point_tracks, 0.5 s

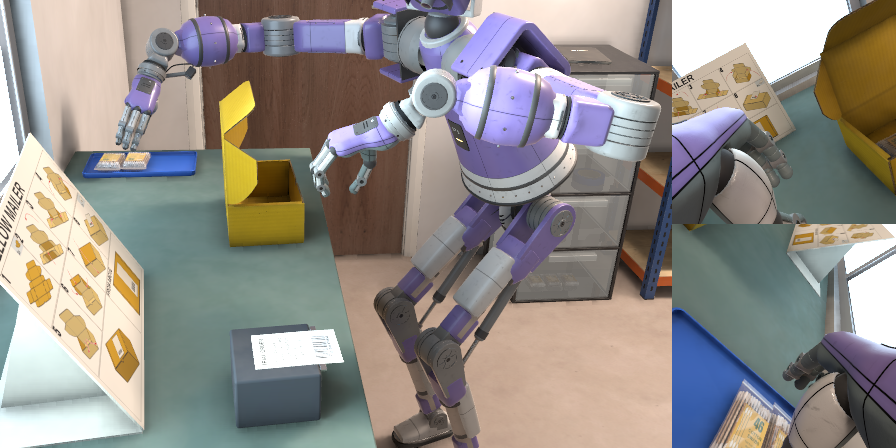R -459 -200 1738, -36 85 39, 1 42 -91, 94, tips 15 -8 124, 21 102 126, 4 101 126, -13 102 121. L 7 -66 1254, -22 80 56, 97 13 20, 35, tips 15 -22 124, 21 -71 125, 4 -72 125, -13 -72 122. Base. Camera 1480, 2 -90 -44
0: (149.3, 88.5, 1.691)
1: (141.3, 128.7, 1.789)
2: (129.9, 144.5, 1.686)
3: (0.015, -0.008, 0.124)
4: (0.021, 0.102, 0.126)
5: (0.004, 0.101, 0.126)
6: (-0.013, 0.102, 0.121)
10: (355.6, 119.7, 1.187)
11: (354.8, 185.5, 1.259)
12: (323.0, 181.0, 1.249)
13: (0.015, -0.022, 0.124)
14: (0.021, -0.071, 0.125)
15: (0.004, -0.072, 0.125)
16: (-0.013, -0.072, 0.122)
base: (0.000, 0.000, 0.000)

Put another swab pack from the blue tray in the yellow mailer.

0: (149.3, 91.4, 1.695)
1: (139.2, 130.9, 1.792)
2: (131.0, 147.6, 1.690)
6: (-0.013, 0.101, 0.121)
10: (355.5, 119.8, 1.187)
11: (354.7, 185.5, 1.260)
12: (322.8, 181.0, 1.249)
13: (0.015, -0.023, 0.124)
